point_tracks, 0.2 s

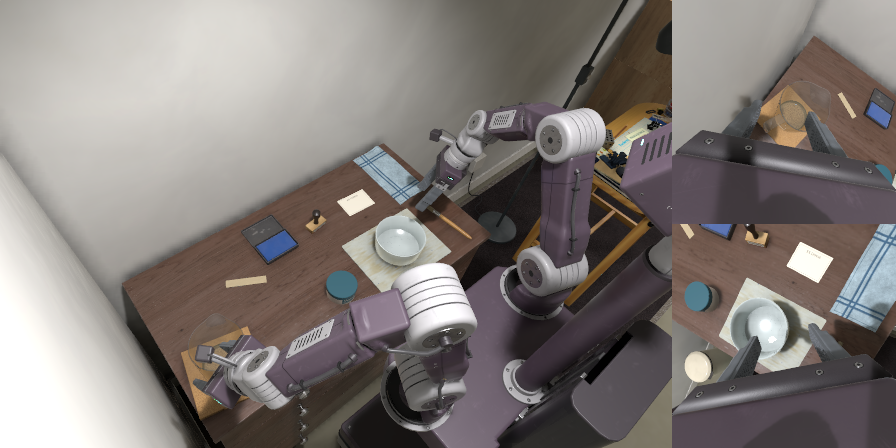R 238 -78 1246, -43 57 69, 19 -70 69, 76. L -233 271 863, -54 19 82, 49 -72 49, 70. Camera 1098, 6 -60 -79
0: (447.7, 166.0, 1.162)
1: (420.3, 206.5, 1.212)
2: (422.2, 183.8, 1.279)
10: (235.8, 369.2, 0.765)
11: (227.3, 344.8, 0.885)
12: (198.0, 385.8, 0.841)

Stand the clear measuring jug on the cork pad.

0: (447.6, 166.0, 1.162)
1: (420.2, 206.5, 1.212)
2: (422.1, 183.7, 1.279)
10: (236.1, 368.8, 0.755)
11: (227.9, 344.2, 0.876)
12: (198.2, 385.6, 0.832)
